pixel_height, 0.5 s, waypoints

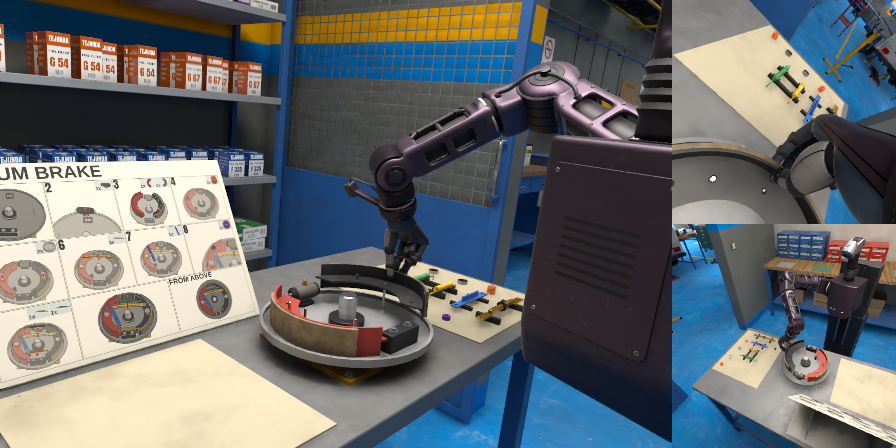R 127 281 902, -14 98 -15, 66 20 73, 2, tips 11 31 104, 19 46 105, 4 46 104, -9 36 47, -18 35 43. Base. Camera 378, 2 22 98, 100 -8 0

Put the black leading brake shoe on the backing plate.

R392276089500500500498t505536477i499489495m499481487r500500500l500500500 B500500500
